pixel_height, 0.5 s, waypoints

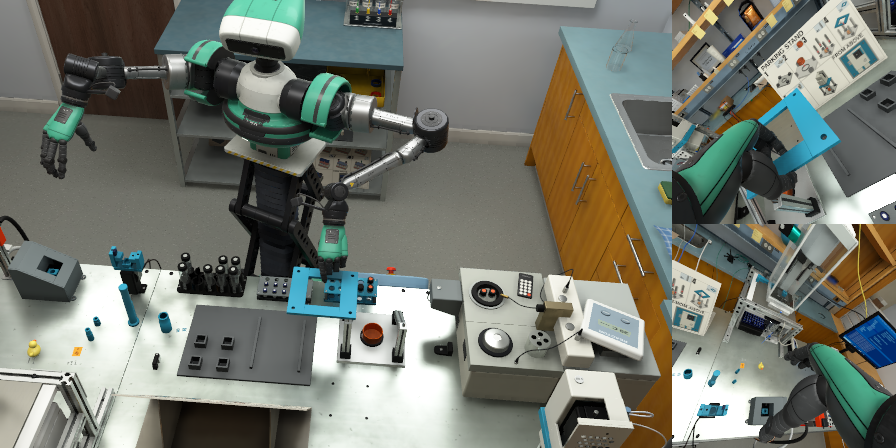R -596 965 1189, 0 100 0, -43 0 -90, 96, tips 15 -12 123, 21 106 124, 4 106 125, -13 107 122, -28 104 102. L 20 1246 1088, 0 99 -11, 6 11 99, 15, tips 15 -26 124, 15 -65 126, 7 -45 62, -10 -42 56, -22 -42 51. Base. Camera 1468, 3 70 72, 100 -4 0

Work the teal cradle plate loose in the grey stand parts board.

R075159503 L367272220500500500486t502480494i504522492m500500500r500500500l500500500
